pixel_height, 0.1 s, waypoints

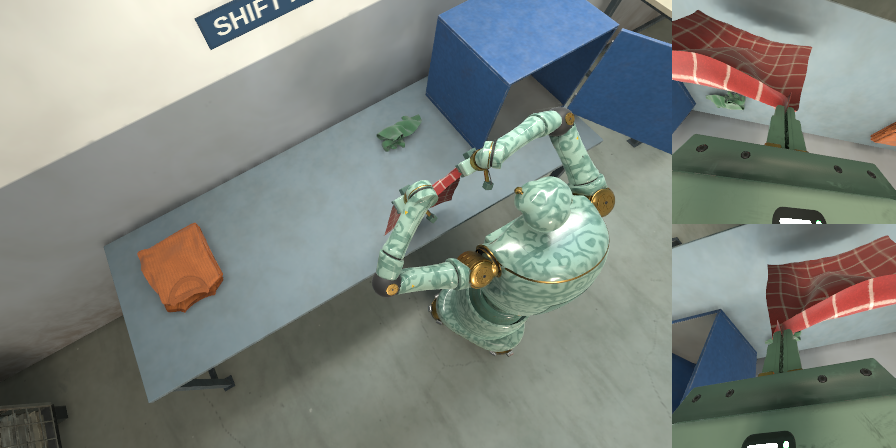R 321 1165 681, -20 92 34, -87 -1 -49, 2. L 105 1162 561, -18 91 36, -88 2 -48, 2. Base. Camera 1547, -10 92 39, 99 11 0

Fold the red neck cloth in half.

R461167382500500500498 L402201383500500500498 B500500500
